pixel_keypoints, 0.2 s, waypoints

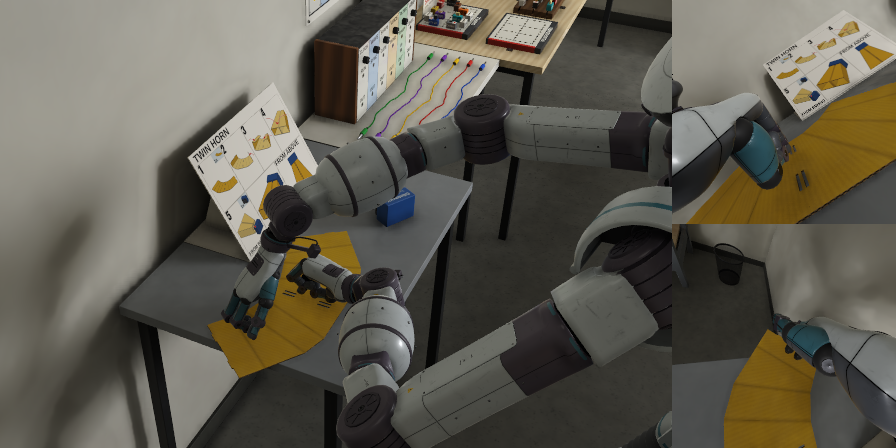R -141 196 1783, 20 71 68, -85 47 -24, 0, tips 84 118 98, 33 100 130, 7 105 137. L -77 153 1916, -48 47 74, 69 73 -2, 0, tips 30 -54 100, 26 -60 154, 8 -54 93. Base. Camera 1306, 1 -80 -60

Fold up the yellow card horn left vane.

R419579500438631500429638500t500501500i500500500m500500501 L490574506469612506463603506t501499500i500500500m500500500 B501499500
